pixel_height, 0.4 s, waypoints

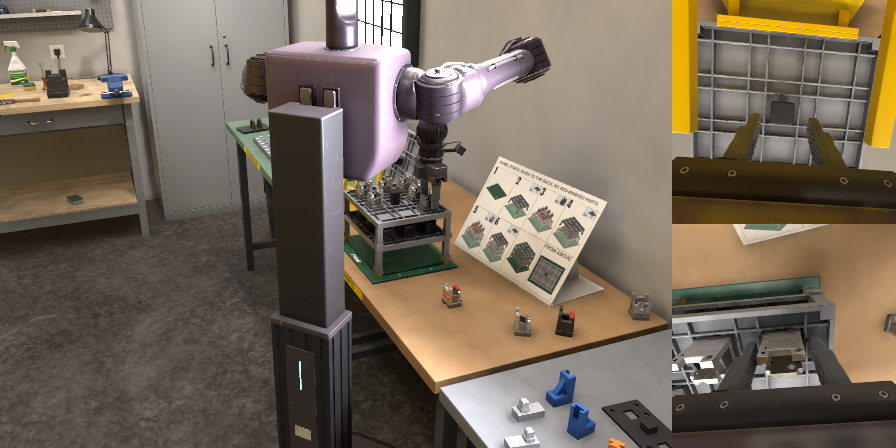R 255 714 1755, 0 100 1, 34 0 -94, 56. L 144 721 2189, 82 49 30, -34 0 94, 50. Base. Camera 906, -1 41 91, 100 2 0

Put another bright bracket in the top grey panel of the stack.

R435177265500498499500 L380155186 B500500500
